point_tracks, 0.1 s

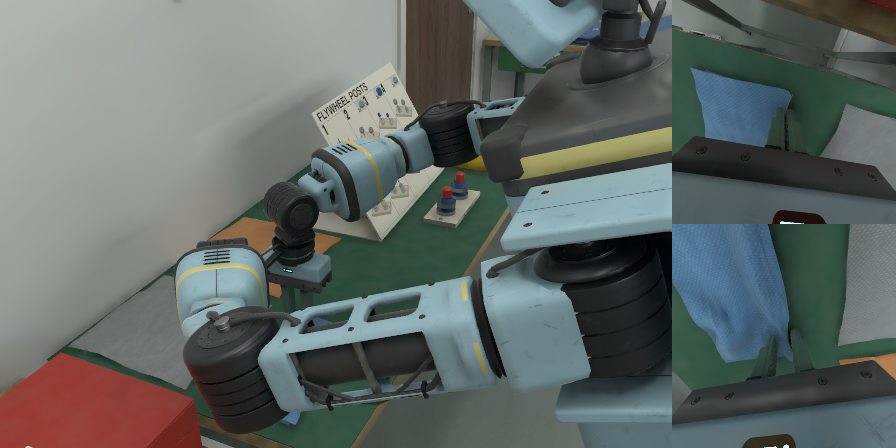R -63 159 1222, 4 88 47, -90 -17 39, 20. L -147 239 1079, 3 89 46, -90 -17 40, 2. Base. Camera 721, -4 -89 -46
0: (293.4, 255.2, 1.166)
1: (308.5, 317.9, 1.214)
2: (287.8, 312.8, 1.230)
10: (229.7, 315.4, 1.023)
11: (231.7, 378.7, 1.083)
12: (244.0, 382.6, 1.075)
base: (0.000, 0.000, 0.000)

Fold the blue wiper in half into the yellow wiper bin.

0: (293.5, 256.8, 1.167)
1: (308.6, 319.3, 1.216)
2: (288.0, 314.2, 1.231)
10: (229.7, 315.4, 1.023)
11: (231.5, 378.7, 1.084)
12: (244.3, 382.7, 1.074)
